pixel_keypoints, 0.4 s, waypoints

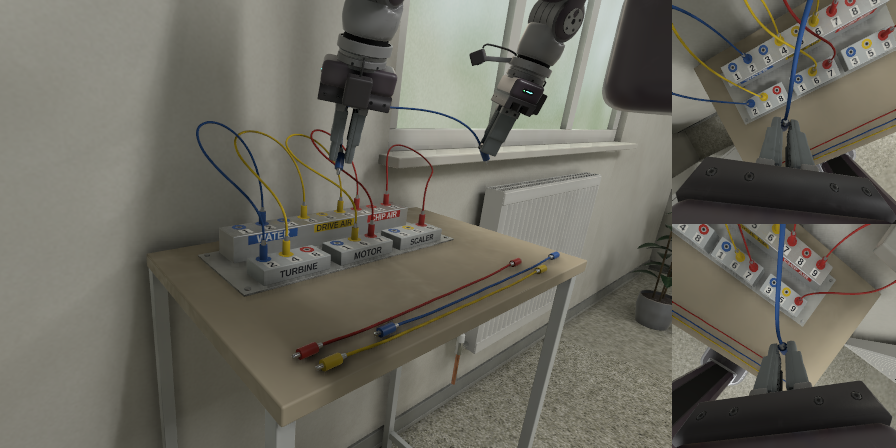R 283 -143 755, -33 85 41, 11 -40 91, 11. L 9 -105 591, -19 82 54, 98 17 9, 11. Base. Camera 284, 6 -95 -30

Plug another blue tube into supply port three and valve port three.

R627341570583414544580410530 L458323643464406676452405679 B500500500
